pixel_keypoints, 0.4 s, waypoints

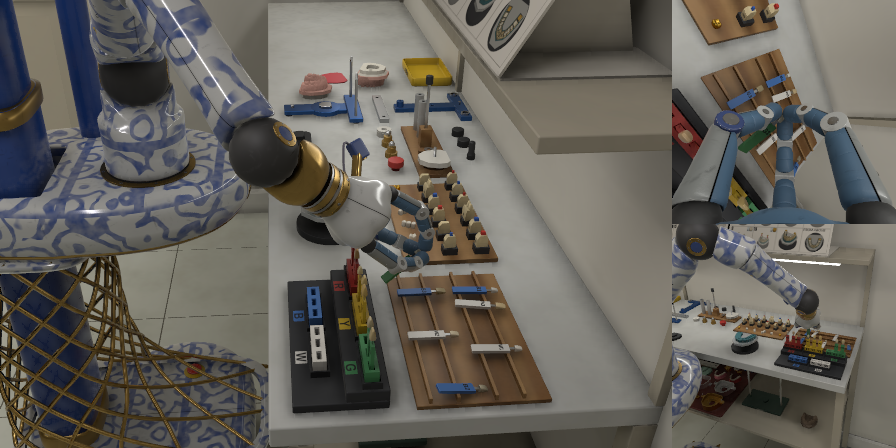R 103 31 899, 72 43 55, 57 10 -82, 4, tips 0 -11 147, 7 4 145, -9 6 147. Base. Camera 596, 0 -86 -52

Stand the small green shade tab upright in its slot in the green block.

R489520443571539437581541439t500502499i499500500m502497498 B500500500
